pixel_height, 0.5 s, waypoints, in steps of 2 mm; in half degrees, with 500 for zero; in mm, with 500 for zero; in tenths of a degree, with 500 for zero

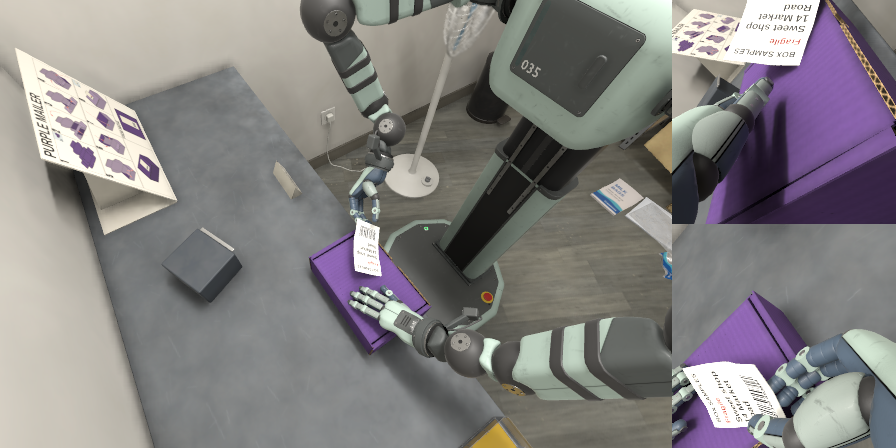R 73 605 364, 20 26 -95, -74 67 2, 18, tips 13 24 104, 17 55 105, 4 54 105, -11 55 102. L 110 684 169, -16 98 12, 78 20 -59, 25, tips 47 -87 63, 23 -120 82, 3 -129 85, -15 -122 82. Base. Camera 1510, 0 86 50, 100 0 0

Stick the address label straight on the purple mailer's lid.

R352231450491455566499t500499500i501500500m500500500r500500500 L387320411499499498485t500500500i500501500m498508508r500501501 B500500500
